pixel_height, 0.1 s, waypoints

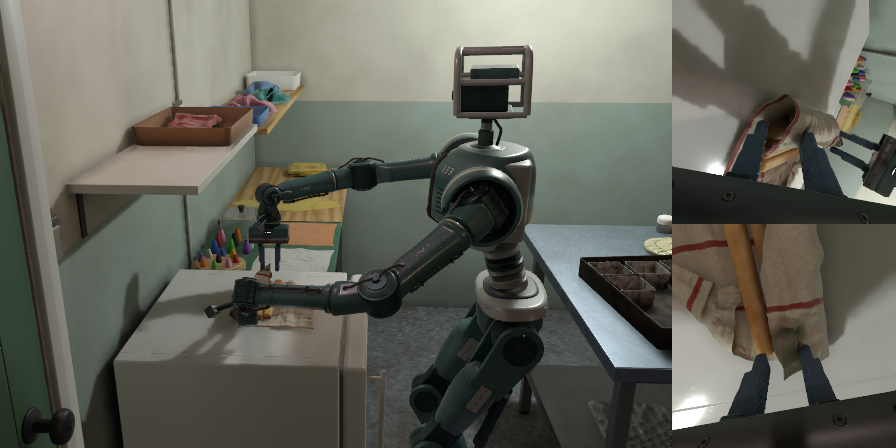R -190 715 1748, 0 99 -11, -100 0 3, 31. L -229 733 1505, -15 58 80, -11 -82 57, 33. Base. Camera 773, 0 32 95, 100 0 0

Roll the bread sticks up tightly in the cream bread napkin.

R269266058500500500497 L244309040500500500496 B500500500
